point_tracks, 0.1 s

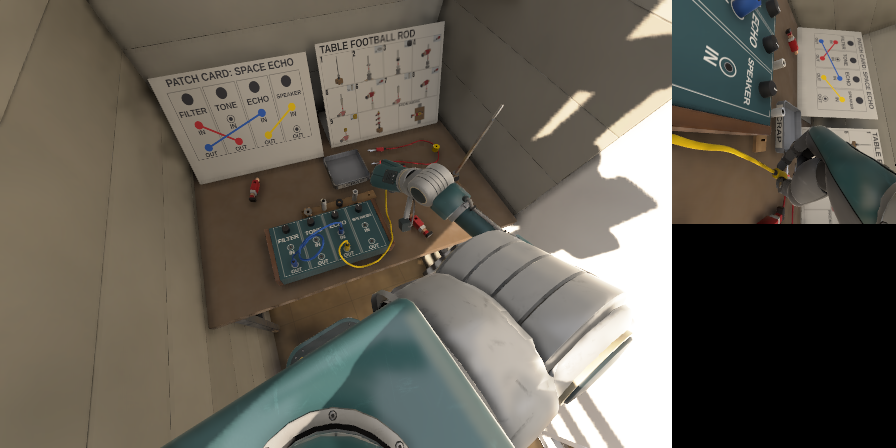R 149 -121 737, 24 -8 97, -92 -34 20, 0, tips 9 35 124, 17 56 125, 6 45 63, -10 43 56, -22 41 51. Head -30 63. Camera 1397, 0 -45 -89
0: (382.2, 179.3, 0.621)
1: (387.7, 184.0, 0.735)
2: (381.3, 181.9, 0.739)
3: (0.009, 0.035, 0.124)
4: (0.017, 0.056, 0.125)
5: (0.006, 0.045, 0.063)
6: (-0.010, 0.043, 0.056)
7: (-0.022, 0.041, 0.051)
head: (-0.522, 1.098)

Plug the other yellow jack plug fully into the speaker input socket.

0: (384.5, 169.8, 0.596)
1: (389.4, 179.1, 0.711)
2: (382.9, 176.8, 0.715)
3: (0.009, 0.049, 0.119)
4: (0.018, 0.043, 0.120)
5: (0.006, 0.044, 0.063)
6: (-0.011, 0.043, 0.056)
7: (-0.021, 0.041, 0.051)
